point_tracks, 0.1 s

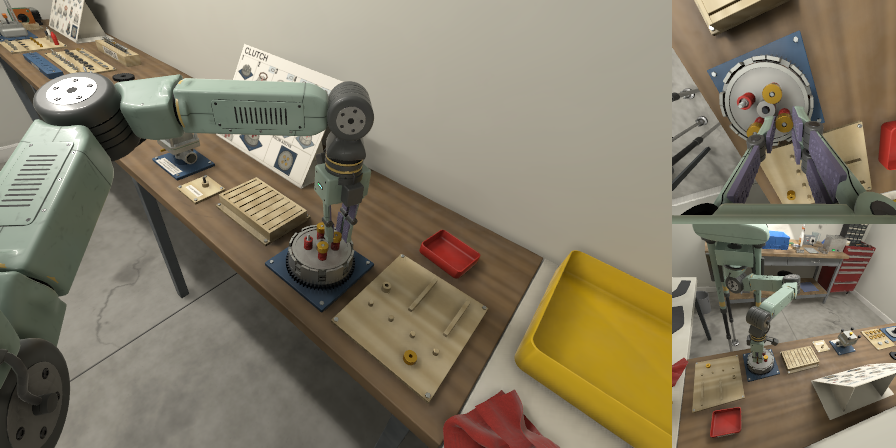R 1 14 652, -8 75 66, 88 -26 39, 20. Base. Camera 547, 8 -75 -66
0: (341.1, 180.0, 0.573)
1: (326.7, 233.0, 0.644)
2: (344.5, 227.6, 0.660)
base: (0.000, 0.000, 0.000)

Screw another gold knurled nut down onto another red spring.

0: (341.2, 180.1, 0.573)
1: (326.7, 229.6, 0.652)
2: (344.6, 231.2, 0.653)
